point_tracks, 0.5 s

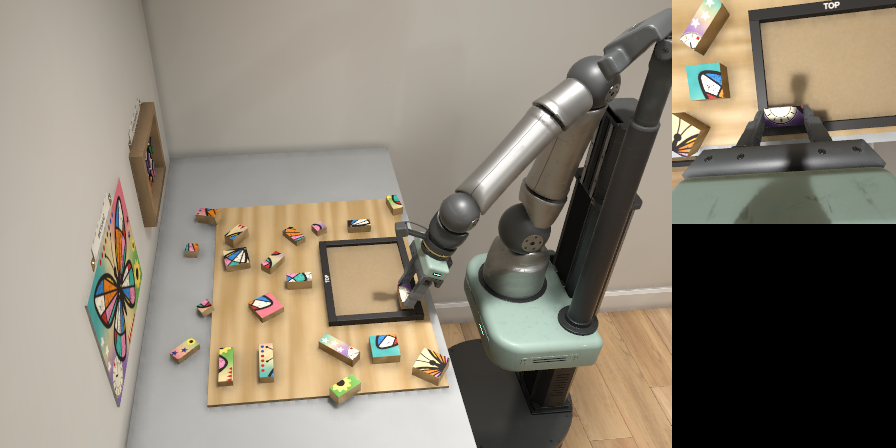R 151 142 1430, -39 73 55, -10 -63 77, 54. Base. Camera 1066, 1 -78 -63
0: (433.4, 249.8, 1.364)
1: (409.6, 303.0, 1.401)
2: (403.4, 278.1, 1.458)
base: (0.000, 0.000, 0.000)

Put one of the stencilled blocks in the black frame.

0: (432.9, 250.2, 1.368)
1: (409.1, 302.3, 1.408)
2: (403.2, 279.4, 1.461)
